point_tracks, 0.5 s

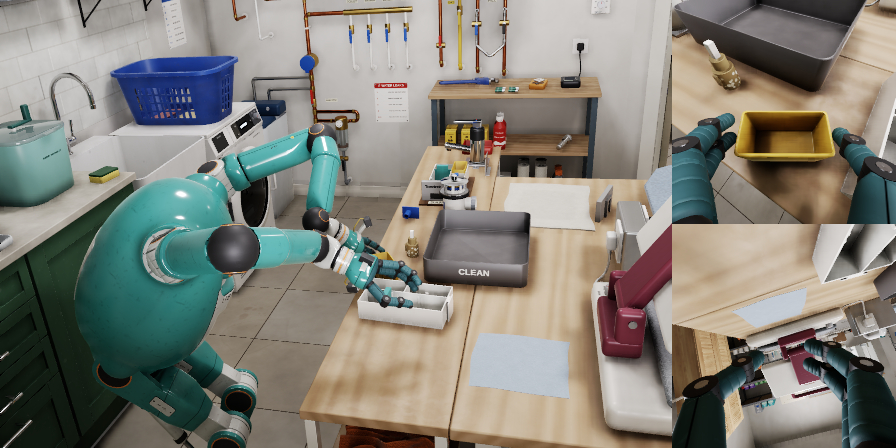R 162 151 1473, 90 43 -4, 33 -61 72, 43, tips 0 -31 145, 12 30 147, -12 29 146. L 130 105 1816, 77 48 42, 22 42 -88, 107, tips 0 63 146, 12 -61 147, -12 -61 147. Base. Camera 899, -8 -91 -41
0: (359.4, 268.0, 1.478)
1: (405.2, 302.0, 1.450)
2: (412.4, 282.2, 1.495)
3: (0.000, -0.031, 0.145)
4: (0.012, 0.030, 0.147)
5: (-0.012, 0.029, 0.146)
10: (349.2, 241.1, 1.765)
11: (389.9, 273.4, 1.760)
12: (376.6, 251.1, 1.872)
13: (0.000, 0.063, 0.146)
14: (0.012, -0.061, 0.147)
15: (-0.012, -0.061, 0.147)
base: (0.000, 0.000, 0.000)

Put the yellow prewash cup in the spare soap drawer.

0: (359.4, 268.1, 1.478)
1: (405.1, 302.2, 1.450)
2: (412.4, 282.3, 1.495)
4: (0.012, 0.030, 0.146)
10: (355.5, 229.8, 1.756)
11: (388.7, 267.1, 1.762)
12: (379.6, 247.8, 1.855)
13: (0.000, 0.054, 0.146)
14: (0.012, -0.053, 0.147)
15: (-0.012, -0.055, 0.147)
